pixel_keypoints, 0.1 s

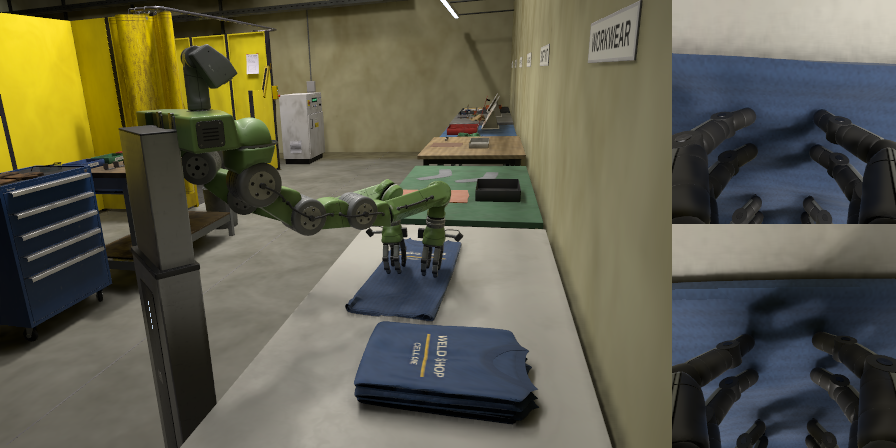R 316 148 1673, -3 95 30, -34 27 -90, 50, tips 18 -33 147, 18 33 147, -18 33 147, -18 -33 147. L 203 143 1713, 12 96 24, 34 -27 90, 50, tips 19 33 146, 18 -33 146, -18 -33 146, -18 33 146. Base. Camera 1448, -5 -96 -28

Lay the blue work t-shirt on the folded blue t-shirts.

R597514500595559503592572498t500500500i500500500m500500500r500500500 L555511500561555503556568497t500500500i500500500m500500500r500500500 B500500500
